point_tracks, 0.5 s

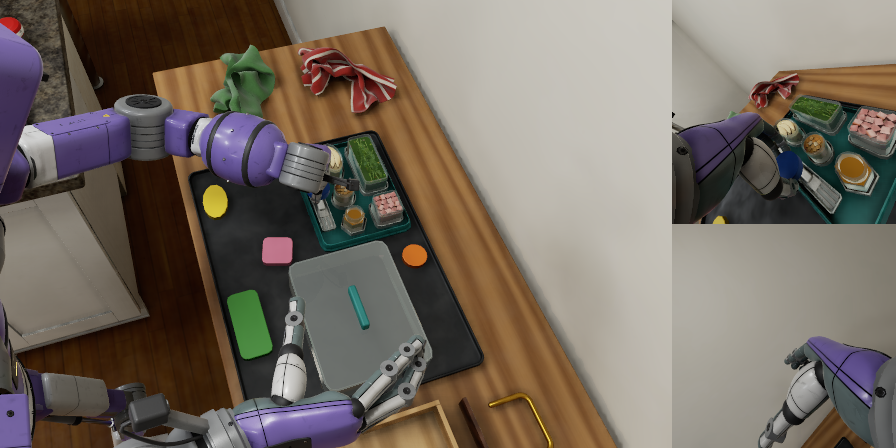R 17 97 552, 37 -70 61, 93 29 -23, 96, tips 15 -12 123, 21 106 124, 4 106 125, -13 107 122. L -35 -73 1171, -4 53 85, -9 84 -53, 37, tips 15 -21 124, 24 -73 125, 6 -72 125, -10 -42 56. Base. Camera 1897, 4 -53 -85
0: (300.8, 448.5, 0.479)
1: (296.1, 307.6, 0.566)
2: (413.1, 349.3, 0.539)
3: (0.015, -0.012, 0.123)
4: (0.021, 0.106, 0.124)
5: (0.004, 0.106, 0.125)
6: (-0.013, 0.107, 0.122)
10: (318.4, 147.0, 1.069)
11: (315.6, 197.8, 1.156)
12: (318.7, 174.5, 1.186)
13: (0.015, -0.021, 0.124)
14: (0.024, -0.073, 0.125)
15: (0.006, -0.072, 0.125)
16: (-0.010, -0.042, 0.056)
base: (0.000, 0.000, 0.000)

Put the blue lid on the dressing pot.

0: (300.9, 448.8, 0.479)
1: (296.1, 307.8, 0.566)
2: (413.2, 349.4, 0.539)
10: (358.4, 167.2, 1.050)
11: (351.9, 213.4, 1.141)
12: (355.8, 195.7, 1.163)
13: (0.016, -0.036, 0.121)
14: (0.023, -0.063, 0.123)
15: (0.006, -0.064, 0.123)
